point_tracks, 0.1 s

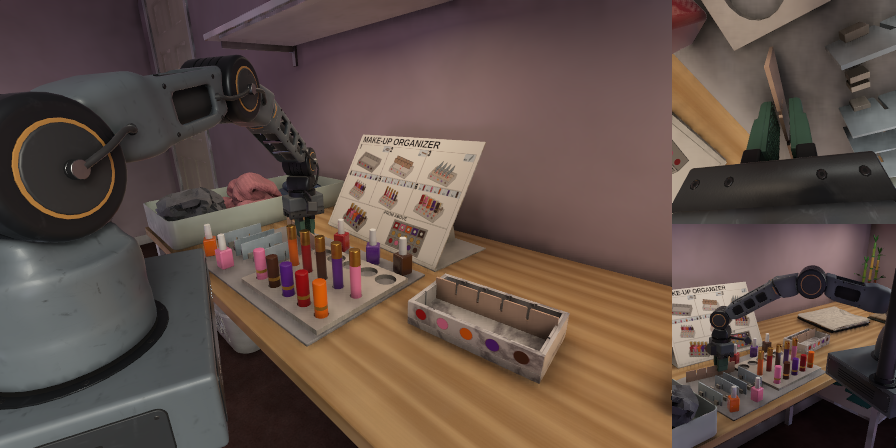R -82 22 919, 5 94 33, -88 20 -44, 14. Base. Camera 358, -5 -94 -33
0: (300.8, 187.3, 0.879)
1: (310.3, 229.7, 0.926)
2: (298.7, 232.4, 0.911)
base: (0.000, 0.000, 0.000)

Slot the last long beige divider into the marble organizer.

0: (300.8, 187.0, 0.879)
1: (307.9, 230.0, 0.923)
2: (301.1, 231.6, 0.914)
